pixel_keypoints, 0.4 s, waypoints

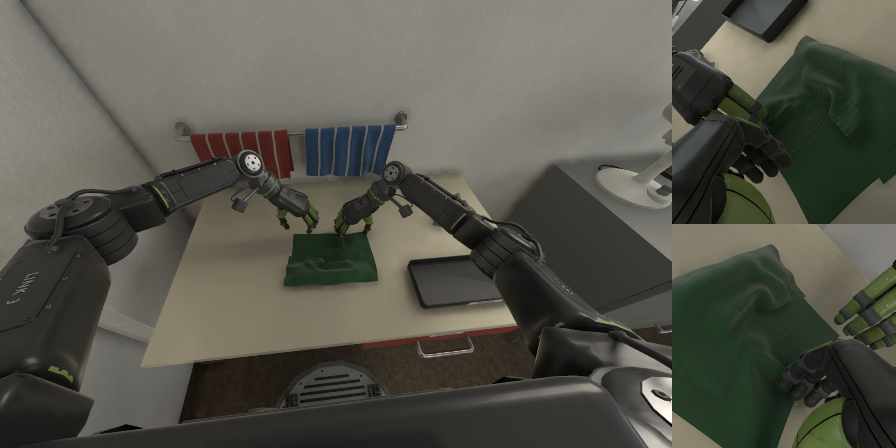R 57 30 702, -3 64 77, -96 20 -20, 55, tips 16 11 124, 21 81 126, 4 81 126, -12 82 121, -28 84 109. L -113 10 665, 0 63 78, -99 -12 10, 53, tips 15 -13 125, 21 -81 125, 4 -81 125, -13 -82 122, -27 -84 110. Base. Head -6 50. Camera 1357, 0 -64 -77

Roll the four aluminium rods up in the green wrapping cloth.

R521474503527510501508517503t500501500i500500500m500500500r500500500l500500500 L455461502451501501472506502t500500500i500500500m500500500r500500500l500500500 E500500
